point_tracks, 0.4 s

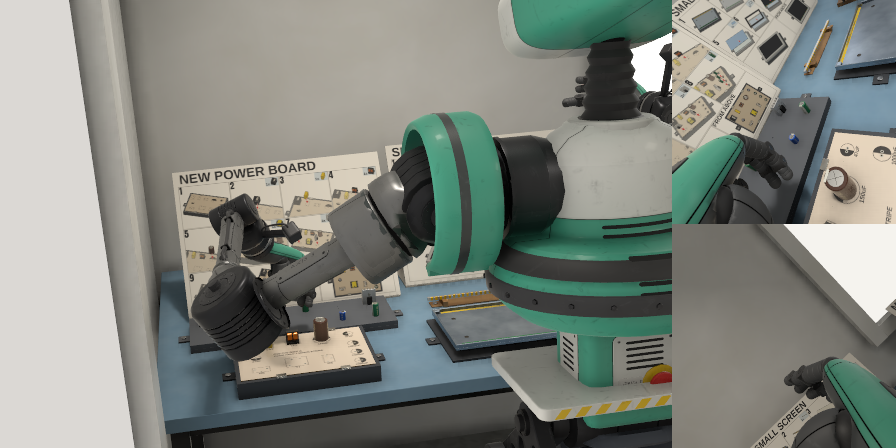R 423 -231 1607, -90 -3 44, 41 -41 81, 96, tips 15 -12 123, 21 106 124, 4 106 125, -13 107 122, -28 104 102. L -73 143 1598, 11 96 28, -56 29 -78, 49, tips 15 -15 125, 23 -78 125, 6 -78 125, -10 -40 65, -21 -39 59. Base. Camera 1505, -6 -95 -31
0: (646.5, 89.6, 1.554)
1: (568.3, 101.5, 1.559)
2: (581.5, 82.3, 1.654)
3: (0.015, -0.012, 0.123)
4: (0.021, 0.106, 0.124)
5: (0.004, 0.106, 0.125)
6: (-0.013, 0.107, 0.122)
7: (-0.028, 0.104, 0.102)
10: (284.9, 239.8, 1.565)
11: (281.2, 312.0, 1.571)
12: (304.7, 298.0, 1.624)
13: (0.015, -0.015, 0.125)
14: (0.023, -0.078, 0.125)
15: (0.006, -0.078, 0.125)
16: (-0.010, -0.040, 0.065)
17: (-0.021, -0.039, 0.059)
base: (0.000, 0.000, 0.000)

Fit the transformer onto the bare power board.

0: (646.5, 89.7, 1.554)
1: (568.4, 101.5, 1.560)
2: (581.5, 82.4, 1.654)
10: (248.3, 236.6, 1.591)
11: (263.5, 306.1, 1.597)
12: (259.9, 291.8, 1.662)
14: (0.023, -0.079, 0.125)
16: (-0.010, -0.040, 0.066)
